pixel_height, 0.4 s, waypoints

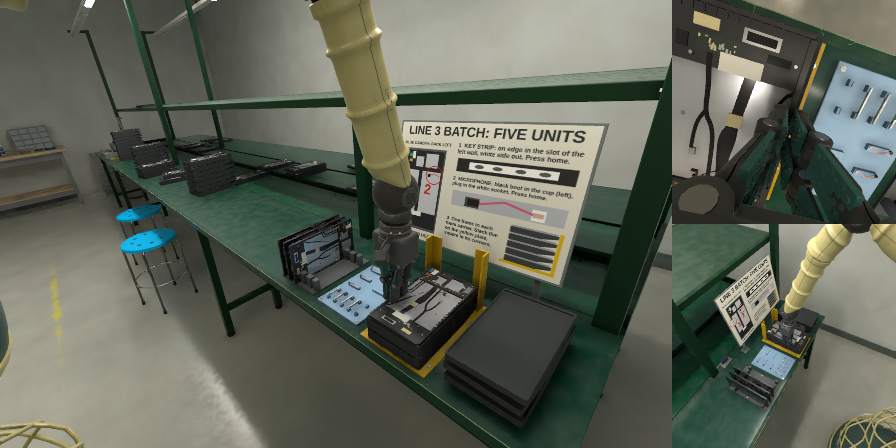R 92 428 577, -1 100 4, -67 -3 74, 6. Camera 503, -4 41 91, 100 9 0

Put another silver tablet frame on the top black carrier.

R395291068496501498494
